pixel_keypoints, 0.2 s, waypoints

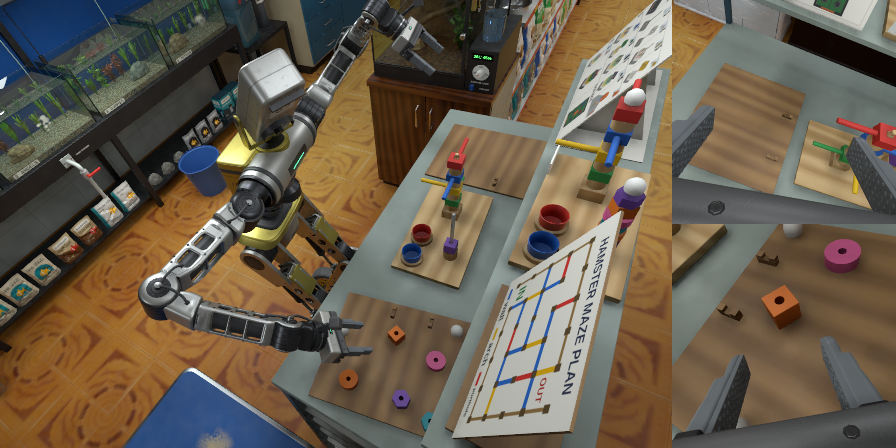R 65 280 997, 83 18 53, 27 71 -66, 60. L 276 -464 1140, 81 54 22, -34 75 -57, 110. Base. Camera 1010, -16 -64 -75

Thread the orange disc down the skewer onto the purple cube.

R467684492507669485513716484 L564212500 B500500500
